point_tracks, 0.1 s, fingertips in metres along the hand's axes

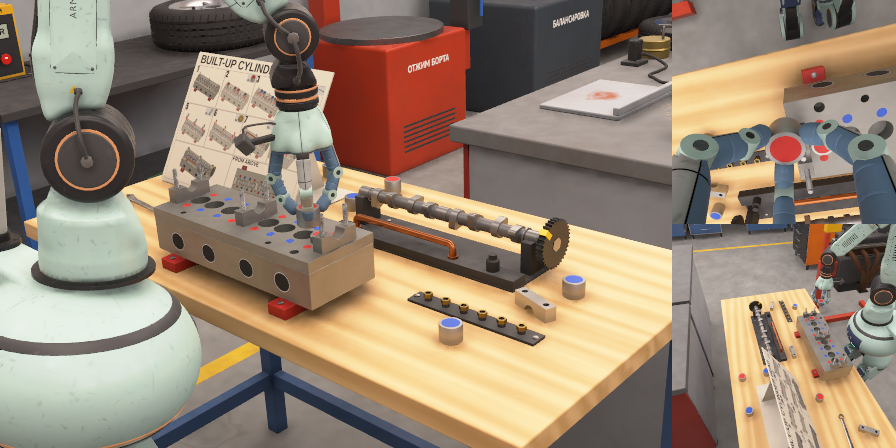R -41 -25 1302, 8 92 37, -6 -37 93, 28, tips 0 -20 146, 20 11 146, -19 11 146. Base. Camera 655, -6 -92 -38
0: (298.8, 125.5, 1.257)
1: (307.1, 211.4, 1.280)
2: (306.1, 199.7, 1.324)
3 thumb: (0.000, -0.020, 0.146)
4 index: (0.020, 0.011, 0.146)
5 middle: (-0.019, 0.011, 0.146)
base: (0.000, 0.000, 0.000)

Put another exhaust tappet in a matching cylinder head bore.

0: (276.9, 113.1, 1.299)
1: (283.2, 194.8, 1.330)
2: (285.3, 186.8, 1.360)
3 thumb: (0.000, 0.004, 0.132)
4 index: (-0.010, -0.007, 0.125)
5 middle: (0.012, -0.007, 0.124)
